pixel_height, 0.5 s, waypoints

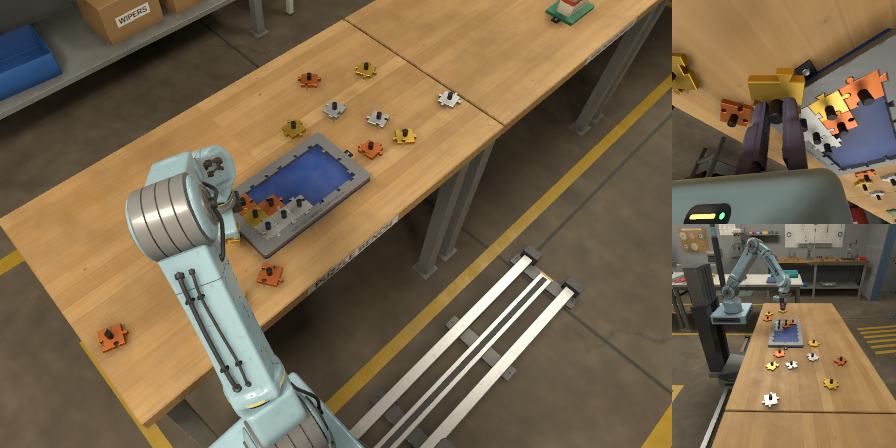R -233 971 627, 1 100 -1, -31 1 95, 13. Base. Camera 1060, 1 84 55, 100 -1 0

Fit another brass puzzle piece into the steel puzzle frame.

R258198088501562499487
